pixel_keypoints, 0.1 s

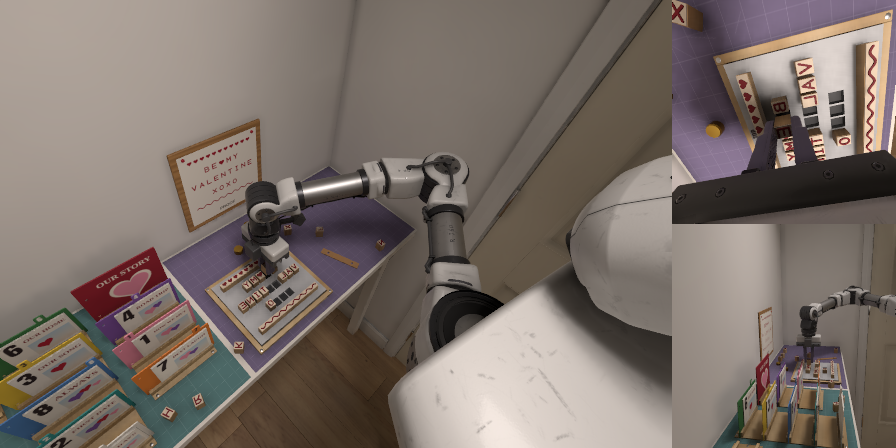R -171 102 842, -13 65 75, 72 58 -38, 19. Base. Camera 780, 14 -64 -75

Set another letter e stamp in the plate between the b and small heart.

R428519511428560506433568514 B500500500
